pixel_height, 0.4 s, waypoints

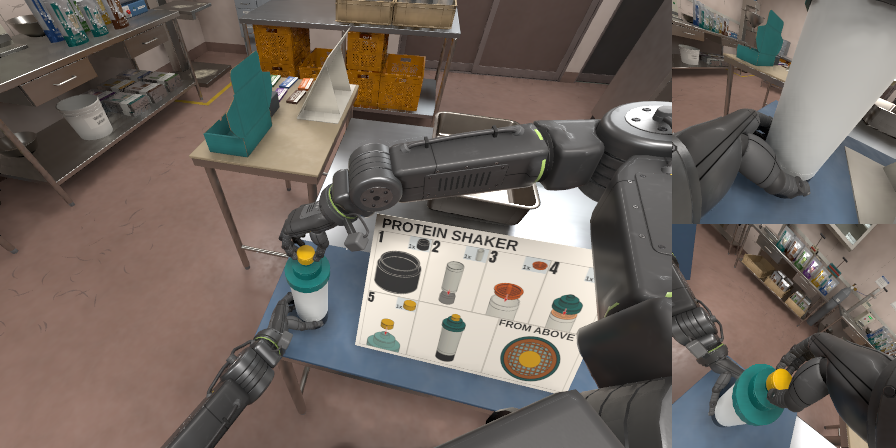R -54 419 315, -4 100 -2, -98 -4 20, 25, tips 13 19 104, 18 56 105, 3 58 105, -10 52 102, -23 54 92. L -58 627 317, 76 50 41, 47 0 -88, 65, tips 14 0 104, 18 -78 105, 4 -79 105, -10 -76 102, -23 -76 91. Base. Camera 662, 0 73 68, 100 0 0

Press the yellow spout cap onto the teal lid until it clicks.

R304255238500500500485t501512497i499493498m500495498r500501500l500500500 L310309032499499500486t499463495i499519500m500511500r500505500l500500500 B500500500
